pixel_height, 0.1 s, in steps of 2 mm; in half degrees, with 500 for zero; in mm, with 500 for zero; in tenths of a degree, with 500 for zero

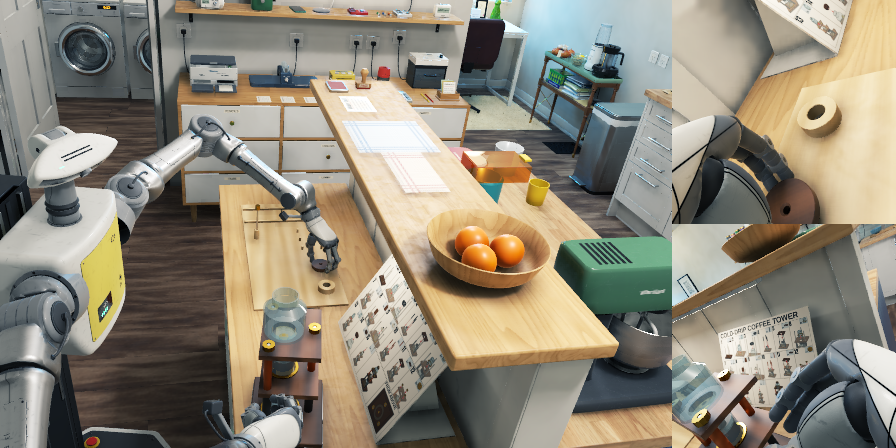R -57 798 721, -27 50 82, 95 0 31, 19, tips 16 33 134, 25 69 135, 6 68 135, -11 69 131. L 38 1062 1558, 0 100 0, -80 0 60, 53, tips 13 -16 134, 26 -85 135, 7 -85 135, -11 -43 72. Base. Camera 1888, 4 50 86, 100 -8 0

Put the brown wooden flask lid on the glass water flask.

R264406545500500500501t500500500i500500500m500500500r500500500 L319263413500500500484t500501500i500502500m500502500r500500499 B500500500
